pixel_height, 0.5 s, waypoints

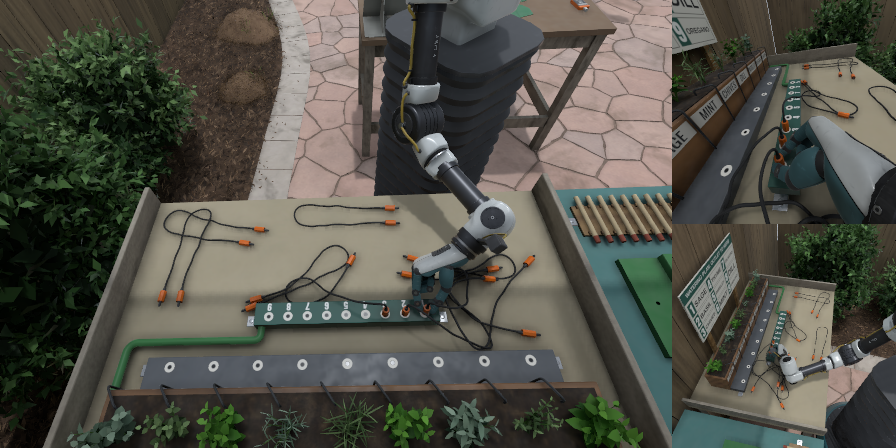R 159 704 264, -13 71 -69, -98 -1 18, 2, tips 17 34 124, 16 58 126, 7 45 63, -10 43 56, -22 42 51. Base. Camera 758, -4 83 56, 100 4 0

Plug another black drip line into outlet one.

R424307039501500500498t501527489i505474488m500500501r500500500l501499501 B500500500
